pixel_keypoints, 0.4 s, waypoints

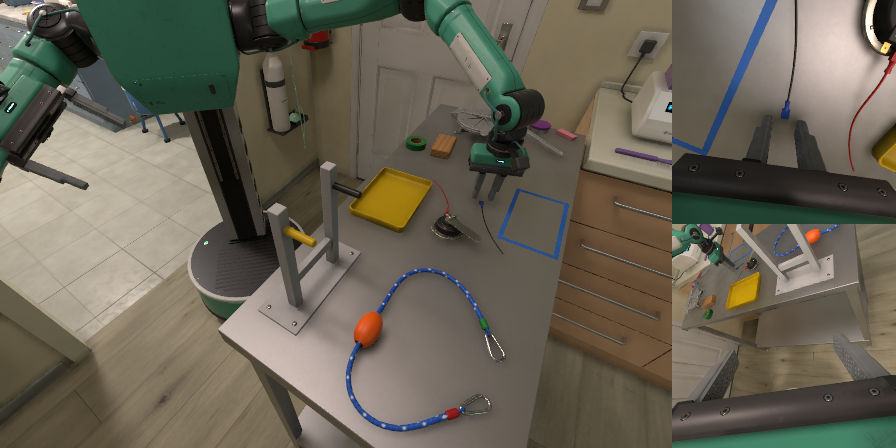R -386 -119 505, 81 40 42, -29 91 -31, 110. L 360 -74 757, 2 72 70, -97 -16 18, 26. Camera 505, -2 -72 -70

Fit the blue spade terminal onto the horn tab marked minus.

R171329500284342500242442500 L660399513634459511653463512
